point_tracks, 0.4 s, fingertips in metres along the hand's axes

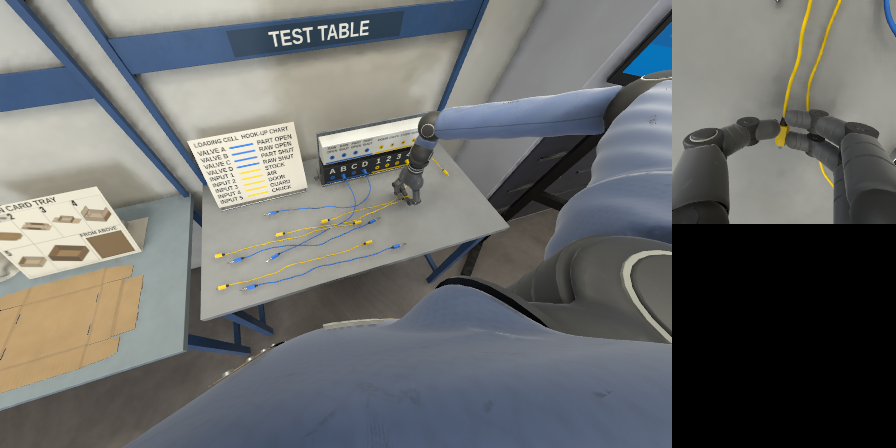R 310 -116 1019, 2 53 85, -50 -73 47, 5, tips 0 -16 159, 15 10 160, -15 12 161. Base. Head -17 57. Camera 841, 0 -54 -84
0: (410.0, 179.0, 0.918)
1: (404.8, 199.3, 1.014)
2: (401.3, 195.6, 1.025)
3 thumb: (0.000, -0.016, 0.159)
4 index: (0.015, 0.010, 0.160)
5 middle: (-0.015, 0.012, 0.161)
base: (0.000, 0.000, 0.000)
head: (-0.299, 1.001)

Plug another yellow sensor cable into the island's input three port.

0: (413.5, 162.8, 0.887)
1: (409.5, 184.7, 0.983)
2: (405.2, 183.0, 0.990)
3 thumb: (0.000, -0.009, 0.155)
4 index: (0.015, 0.004, 0.157)
5 middle: (-0.015, 0.005, 0.157)
head: (-0.297, 1.000)
